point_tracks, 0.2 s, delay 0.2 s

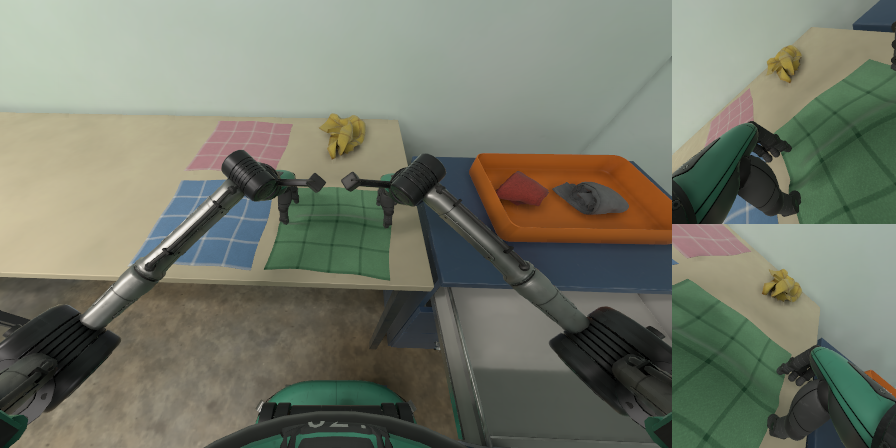R 116 -31 594, 0 61 79, 6 -79 61, 57, tips 12 10 123, 26 82 129, 1 83 127, -13 81 123, -29 82 111. L -112 -39 602, 0 60 80, -7 80 -60, 57, tips 12 -10 123, 25 -80 129, 1 -83 127, -13 -80 123, -29 -81 111. Base. Head 0 45. Camera 1283, 0 -61 -79
0: (392.6, 171.5, 0.499)
1: (384.4, 223.0, 0.571)
2: (382.6, 198.5, 0.618)
3: (0.012, 0.010, 0.123)
4: (0.026, 0.082, 0.129)
5: (0.001, 0.083, 0.127)
6: (-0.013, 0.081, 0.123)
7: (-0.029, 0.082, 0.111)
10: (279.9, 168.3, 0.506)
11: (285.8, 219.2, 0.579)
12: (291.5, 195.4, 0.625)
13: (0.012, -0.010, 0.123)
14: (0.025, -0.080, 0.129)
15: (0.001, -0.083, 0.127)
16: (-0.013, -0.080, 0.123)
17: (-0.029, -0.081, 0.111)
base: (0.000, 0.000, 0.000)
head: (0.001, 0.786)

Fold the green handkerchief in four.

0: (392.6, 172.7, 0.498)
1: (384.3, 226.5, 0.566)
2: (382.6, 197.4, 0.621)
3: (0.013, 0.004, 0.124)
4: (0.022, 0.091, 0.127)
5: (0.003, 0.089, 0.126)
6: (-0.012, 0.089, 0.121)
7: (-0.028, 0.090, 0.109)
10: (279.4, 169.1, 0.505)
11: (284.7, 222.3, 0.574)
12: (291.5, 194.0, 0.628)
13: (0.014, -0.004, 0.123)
14: (0.022, -0.090, 0.126)
15: (0.003, -0.088, 0.126)
16: (-0.012, -0.089, 0.122)
17: (-0.028, -0.091, 0.109)
